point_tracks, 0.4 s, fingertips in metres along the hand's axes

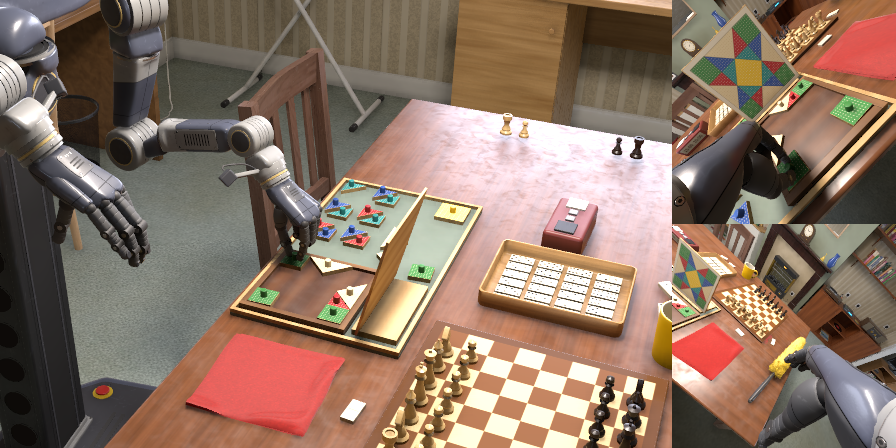R -306 23 1255, -2 86 51, 97 14 -20, 96, tips 15 -12 123, 21 106 124, 4 106 125, -13 107 122, -28 104 102. L -77 54 1844, 0 87 49, -81 -28 51, 3, tips 15 -33 124, 16 -57 126, 7 -44 66, -10 -42 58, -22 -40 53. Base. Camera 1024, 2 -86 -51
0: (89.0, 158.3, 1.194)
1: (58.4, 234.5, 1.266)
2: (140.5, 247.5, 1.243)
3 thumb: (0.015, -0.012, 0.123)
4 index: (0.021, 0.106, 0.124)
5 middle: (0.004, 0.106, 0.125)
6 ring: (-0.013, 0.107, 0.122)
7 little: (-0.028, 0.104, 0.102)
10: (293.6, 195.7, 1.786)
11: (290.2, 249.7, 1.850)
12: (299.7, 253.2, 1.839)
13 thumb: (0.015, -0.033, 0.124)
14 index: (0.016, -0.057, 0.126)
15 middle: (0.007, -0.044, 0.066)
16 ring: (-0.010, -0.042, 0.058)
17 little: (-0.022, -0.040, 0.053)
base: (0.000, 0.000, 0.000)

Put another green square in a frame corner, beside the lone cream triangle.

0: (89.1, 158.4, 1.193)
1: (58.4, 234.5, 1.266)
2: (140.6, 247.6, 1.243)
10: (293.6, 194.5, 1.785)
11: (288.2, 247.8, 1.851)
12: (301.7, 252.9, 1.835)
13 thumb: (0.015, -0.025, 0.124)
14 index: (0.015, -0.066, 0.126)
15 middle: (0.007, -0.044, 0.068)
16 ring: (-0.010, -0.041, 0.060)
17 little: (-0.022, -0.040, 0.055)
